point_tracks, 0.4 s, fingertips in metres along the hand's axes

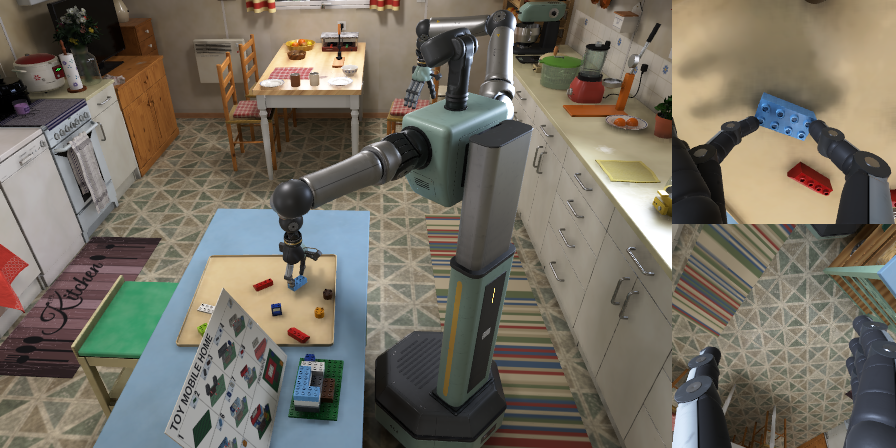R 365 -529 2048, 3 83 56, -76 38 -53, 126, tips 0 -75 145, 23 74 147, 0 74 147, -23 74 147. L -134 181 1654, 3 82 57, -39 53 -75, 50, tips 0 35 145, 23 -102 129, 0 -33 147, -23 -100 131. Base. Camera 1112, -3 -83 -56
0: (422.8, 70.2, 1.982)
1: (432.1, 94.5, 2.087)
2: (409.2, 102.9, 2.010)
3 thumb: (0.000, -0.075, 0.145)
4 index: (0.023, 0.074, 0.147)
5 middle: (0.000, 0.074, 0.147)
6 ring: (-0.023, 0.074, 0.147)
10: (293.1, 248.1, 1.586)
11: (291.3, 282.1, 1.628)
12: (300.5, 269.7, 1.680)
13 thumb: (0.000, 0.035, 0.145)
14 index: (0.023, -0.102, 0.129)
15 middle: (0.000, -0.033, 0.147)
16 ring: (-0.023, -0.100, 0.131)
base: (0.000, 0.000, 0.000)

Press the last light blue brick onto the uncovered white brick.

10: (293.2, 248.0, 1.586)
11: (293.1, 279.8, 1.637)
12: (299.0, 271.8, 1.671)
13 thumb: (0.000, 0.024, 0.143)
14 index: (0.023, -0.096, 0.134)
15 middle: (0.000, -0.018, 0.144)
16 ring: (-0.023, -0.097, 0.133)
